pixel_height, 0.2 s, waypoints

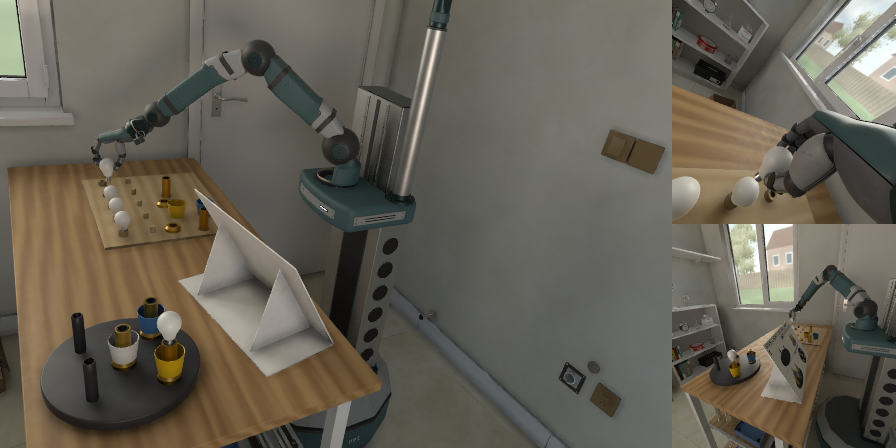R -628 629 1483, -21 98 2, -97 -21 6, 36, tips 15 20 124, 21 72 126, 4 71 125. Base. Camera 796, 6 44 89, 99 -14 0

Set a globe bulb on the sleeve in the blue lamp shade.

R108168174500490499486t501512497i500491498m500496499 B500500500
